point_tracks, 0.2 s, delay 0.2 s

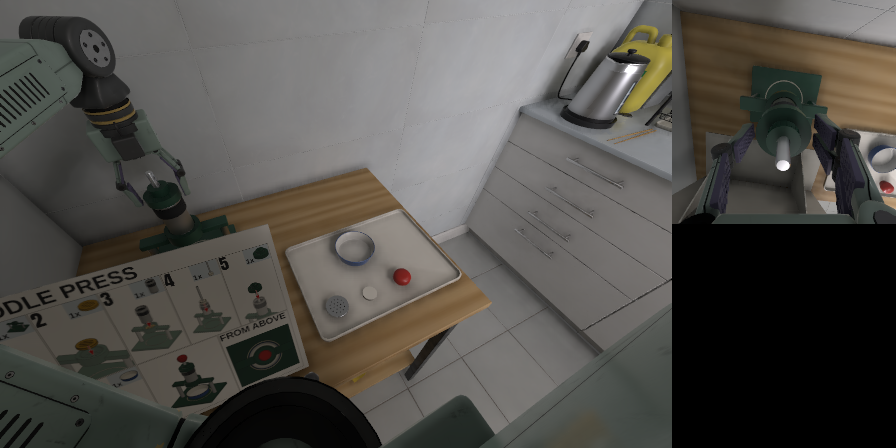R -353 -66 531, 0 68 73, 84 -39 37, 74. Base. Head -26 47. Camera 576, 0 -69 -73
0: (124.8, 134.6, 0.444)
1: (133.1, 198.5, 0.514)
2: (184.0, 182.2, 0.549)
base: (0.000, 0.000, 0.000)
head: (-0.462, 0.816)

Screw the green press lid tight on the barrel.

0: (124.6, 134.6, 0.443)
1: (145.4, 206.0, 0.499)
2: (171.6, 175.9, 0.563)
head: (-0.459, 0.815)
